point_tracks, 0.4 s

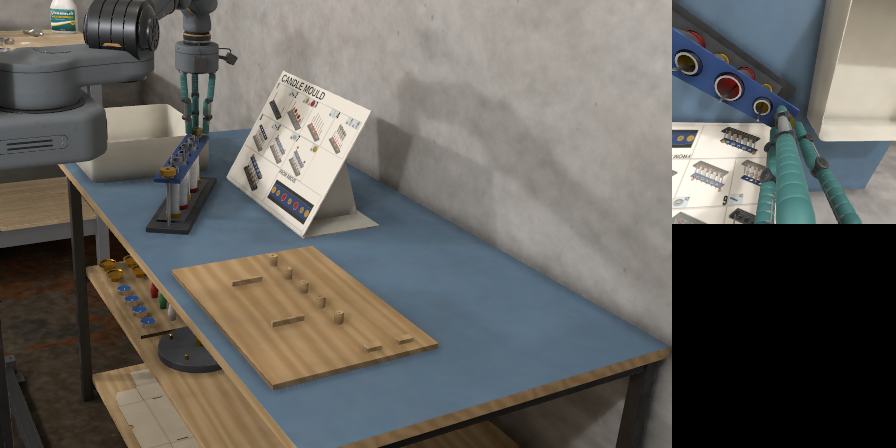R -334 -233 2049, -6 93 37, -97 -15 21, 30. Base. Camera 693, 5 -93 -37
0: (195.9, 76.0, 2.005)
1: (205.5, 127.0, 2.044)
2: (186.0, 124.4, 2.054)
base: (0.000, 0.000, 0.000)

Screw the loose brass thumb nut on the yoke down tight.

0: (196.3, 76.0, 2.006)
1: (203.7, 126.9, 2.044)
2: (188.6, 124.4, 2.056)
